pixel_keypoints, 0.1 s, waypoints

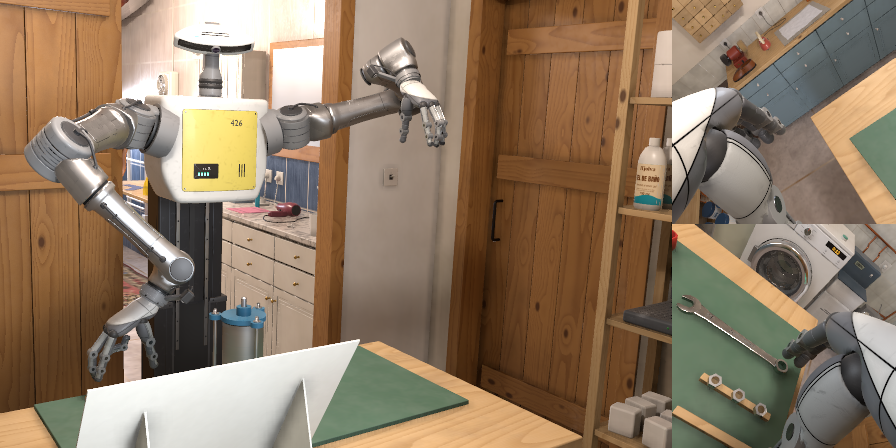R -437 302 1498, -4 99 16, -82 6 -57, 104, tips 9 -10 133, 25 112 135, 7 113 135, -11 43 71. L 199 -209 1769, -4 99 16, -56 -16 81, 104, tips 9 10 133, 25 -112 135, 7 -113 135, -11 -113 131. Base. Camera 626, 4 -99 -16

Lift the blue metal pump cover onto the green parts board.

R292623498319699497265714501t502508501i500493501m500492500r500501499 L582299500563370500596375500 B500500500
